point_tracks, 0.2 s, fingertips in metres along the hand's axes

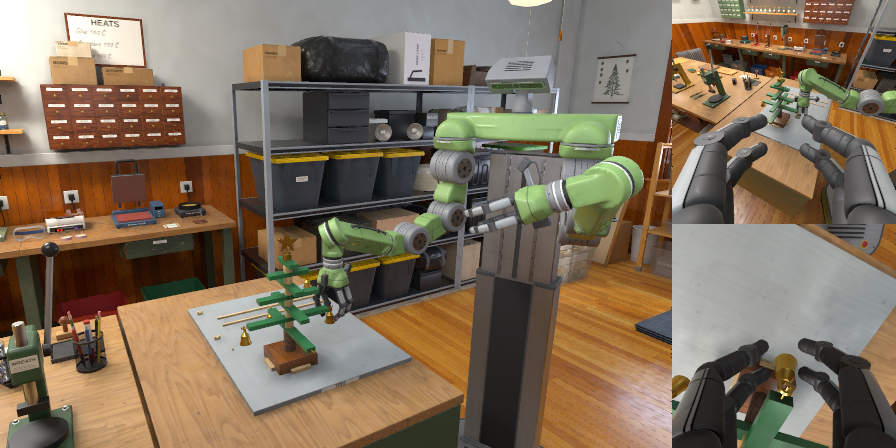R -10 271 1412, -1 97 25, 82 15 -55, 32, tips 18 -24 147, 18 24 147, -18 24 147, -18 -24 147. L 298 -12 965, -75 25 62, 58 -21 79, 38, tips 18 27 147, 18 -27 147, -18 -27 147, -18 27 147. Base. Camera 749, 0 -97 -25
0: (332.1, 274.4, 1.382)
1: (325.0, 309.0, 1.426)
2: (338.8, 313.3, 1.397)
3 thumb: (0.018, -0.024, 0.147)
4 index: (0.018, 0.024, 0.147)
5 middle: (-0.018, 0.024, 0.147)
6 ring: (-0.018, -0.024, 0.147)
10: (534.7, 201.9, 0.890)
11: (481.3, 214.9, 0.987)
12: (471.9, 220.3, 0.942)
13 thumb: (0.018, 0.027, 0.147)
14 index: (0.018, -0.027, 0.147)
15 middle: (-0.018, -0.027, 0.147)
16 ring: (-0.018, 0.027, 0.147)
base: (0.000, 0.000, 0.000)

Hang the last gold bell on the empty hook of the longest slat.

0: (332.1, 274.4, 1.382)
1: (324.7, 309.0, 1.427)
2: (339.2, 313.4, 1.396)
3 thumb: (0.018, -0.025, 0.147)
4 index: (0.018, 0.025, 0.147)
5 middle: (-0.018, 0.026, 0.147)
6 ring: (-0.018, -0.026, 0.147)
10: (534.7, 201.9, 0.890)
11: (481.3, 214.9, 0.987)
12: (471.9, 220.4, 0.942)
13 thumb: (0.018, 0.026, 0.147)
16 ring: (-0.018, 0.026, 0.147)
